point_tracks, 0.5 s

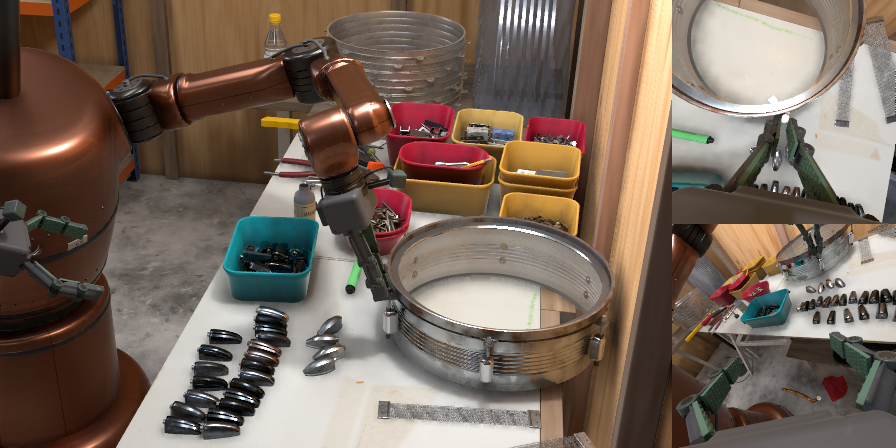R -394 62 1563, 77 23 60, 35 63 -69, 138. L 71 99 1556, 32 87 38, -22 46 -86, 12. Camera 941, 0 -88 -47
0: (19.9, 245.5, 1.490)
1: (82.9, 230.3, 1.617)
2: (100.4, 294.9, 1.508)
10: (355.6, 219.8, 1.510)
11: (377.3, 289.6, 1.542)
12: (380.9, 279.3, 1.570)

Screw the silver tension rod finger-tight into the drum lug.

0: (19.7, 245.4, 1.491)
1: (82.7, 230.1, 1.617)
2: (100.3, 294.7, 1.508)
10: (366.1, 235.5, 1.462)
11: (389.5, 291.9, 1.533)
12: (374.4, 284.4, 1.552)
